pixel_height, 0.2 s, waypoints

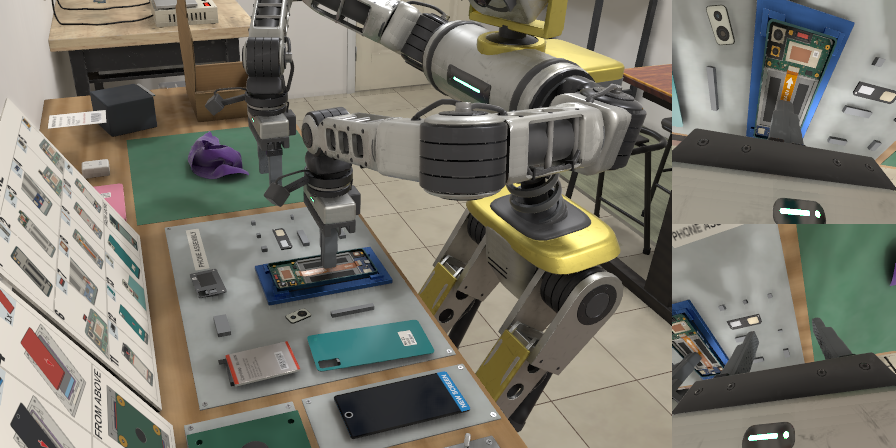R -112 515 1060, 0 100 0, -30 0 96, 76. L -9 565 876, 0 100 0, -31 0 95, 0. Base. Camera 596, 0 50 87, 100 0 0

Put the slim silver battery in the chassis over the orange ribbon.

R269175081 L327254039500494500501 B500500500
